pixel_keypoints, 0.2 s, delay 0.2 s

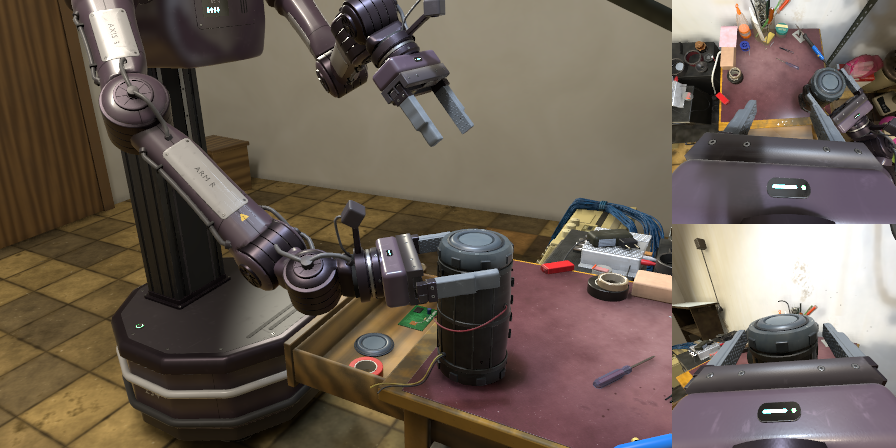R 176 42 717, 99 -15 -4, 2 36 -93, 110. L 161 -135 817, 54 83 -13, -65 31 -69, 78. Camera 571, -6 -93 -37

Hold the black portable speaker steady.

R544568499630527472647568531 L565259500
